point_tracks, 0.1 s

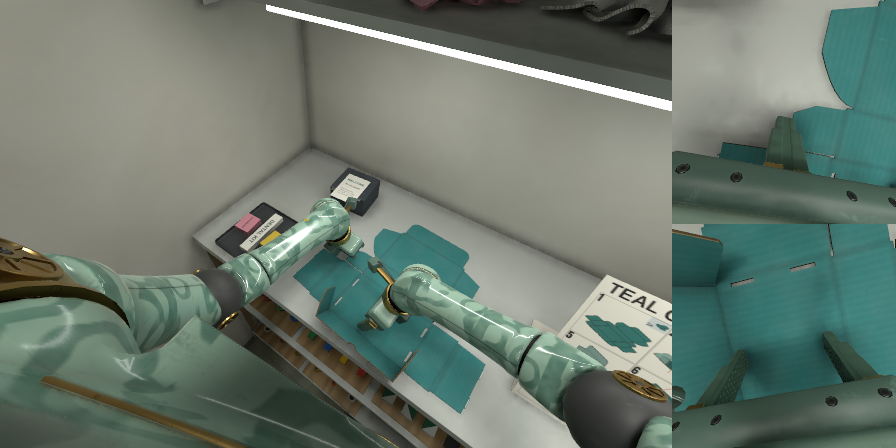R 93 209 718, -26 44 86, 65 -58 49, 87. L 33 73 833, 23 41 88, 76 49 -42, 0. Base. Camera 1550, 0 -65 -76
0: (395.3, 299.1, 0.614)
1: (360.1, 326.8, 0.691)
2: (386.3, 294.5, 0.744)
10: (337.4, 233.0, 0.727)
11: (349.6, 251.2, 0.828)
12: (344.1, 247.4, 0.837)
base: (0.000, 0.000, 0.000)

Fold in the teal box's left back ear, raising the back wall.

0: (394.0, 301.8, 0.621)
1: (359.5, 329.3, 0.698)
2: (385.3, 296.8, 0.751)
10: (333.7, 228.6, 0.726)
11: (350.8, 249.7, 0.820)
12: (345.2, 246.4, 0.830)
base: (0.000, 0.000, -0.001)
